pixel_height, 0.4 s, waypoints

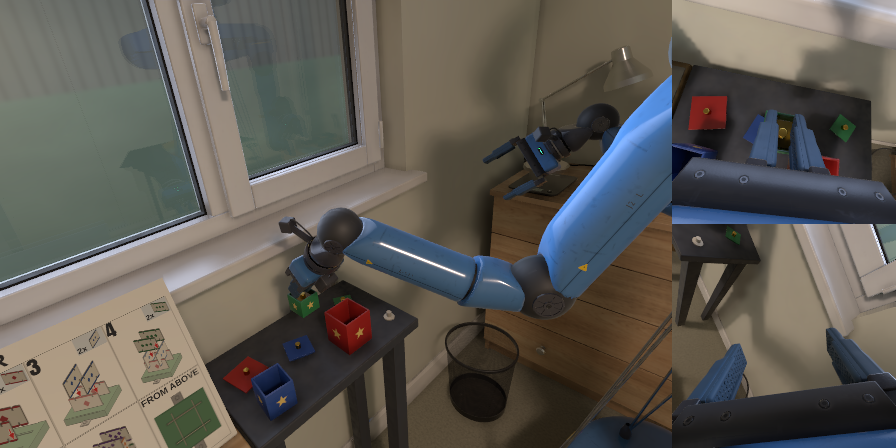R 365 331 885, -76 57 31, -28 -72 63, 94. L -122 440 652, -45 77 46, 72 0 69, 18. Base. Camera 593, -5 42 91, 99 11 0

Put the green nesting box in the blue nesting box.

R498176262500500499500 L291305153500500500503 B500500500
